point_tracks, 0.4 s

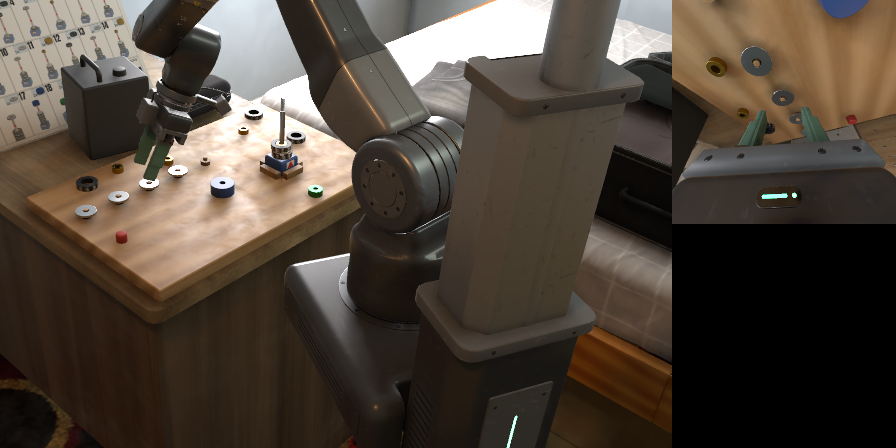R -329 -102 1422, -43 84 33, 45 52 -73, 50. Base. Camera 797, 6 -83 -55
0: (170.5, 102.7, 1.383)
1: (139.8, 155.0, 1.448)
2: (151.0, 173.7, 1.397)
base: (0.000, 0.000, 0.000)

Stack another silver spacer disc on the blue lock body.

0: (172.0, 116.6, 1.397)
1: (141.6, 167.8, 1.462)
2: (152.8, 186.7, 1.411)
